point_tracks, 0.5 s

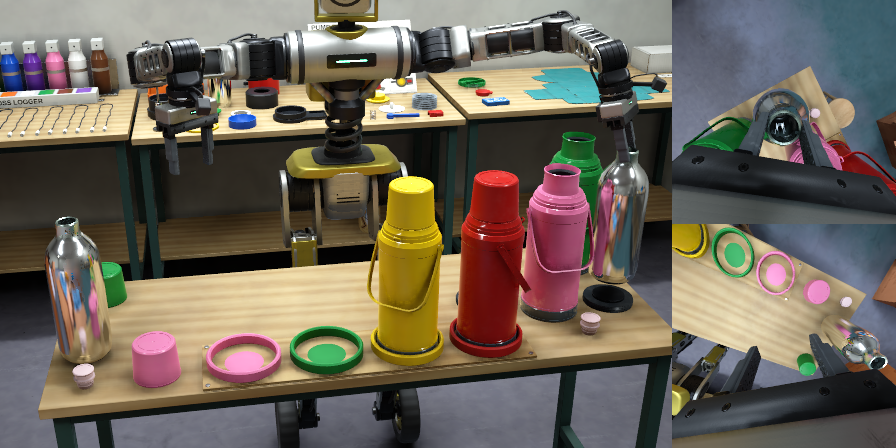R -280 -118 1641, 1 91 41, -71 30 -64, 68. L 620 -151 1806, 26 93 25, -53 35 -77, 42. Base. Camera 973, -1 -91 -41
0: (185.0, 101.7, 1.592)
1: (208.6, 156.3, 1.669)
2: (171.3, 167.7, 1.613)
10: (616.7, 97.4, 1.776)
11: (622.6, 156.3, 1.782)
12: (630.4, 148.0, 1.829)
base: (0.000, 0.000, 0.000)

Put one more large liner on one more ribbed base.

0: (184.6, 101.5, 1.592)
1: (208.3, 156.1, 1.669)
2: (171.0, 167.6, 1.613)
10: (615.3, 108.4, 1.785)
11: (621.8, 166.3, 1.795)
12: (628.4, 159.1, 1.835)
